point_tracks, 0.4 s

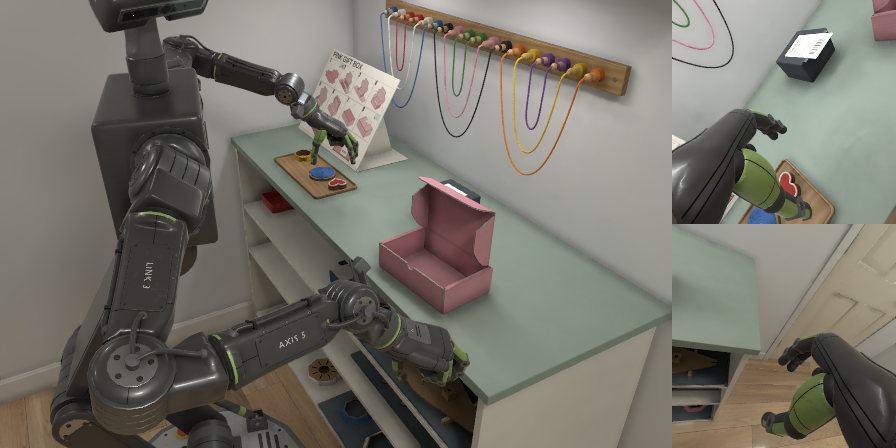R 144 236 948, 12 75 65, 99 -12 -4, 62, tips 15 8 124, 24 85 126, 7 85 126, -10 41 66, -21 39 60. L -7 -175 1610, 3 86 51, -100 5 -3, 91, tips 15 6 124, 24 -100 126, 6 -100 126, -10 -40 66, -21 -39 59. Base. Camera 1614, -2 -86 -51
0: (424.2, 322.9, 0.870)
1: (400.0, 373.8, 0.950)
2: (451.2, 368.3, 0.947)
3: (0.015, 0.008, 0.124)
4: (0.024, 0.085, 0.126)
5: (0.007, 0.085, 0.126)
6: (-0.010, 0.041, 0.066)
7: (-0.021, 0.039, 0.060)
10: (330.7, 116.2, 1.548)
11: (311.9, 159.4, 1.608)
12: (352.8, 157.3, 1.611)
13: (0.015, 0.006, 0.124)
14: (0.024, -0.100, 0.126)
15: (0.006, -0.100, 0.126)
16: (-0.010, -0.040, 0.066)
17: (-0.021, -0.039, 0.059)
base: (0.000, 0.000, 0.000)

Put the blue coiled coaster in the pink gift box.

0: (424.6, 323.0, 0.870)
1: (400.0, 373.9, 0.950)
2: (451.5, 368.5, 0.947)
4: (0.024, 0.086, 0.126)
10: (319.6, 107.4, 1.605)
11: (301.9, 151.7, 1.651)
12: (340.3, 145.3, 1.682)
14: (0.024, -0.101, 0.126)
15: (0.006, -0.100, 0.125)
16: (-0.010, -0.041, 0.066)
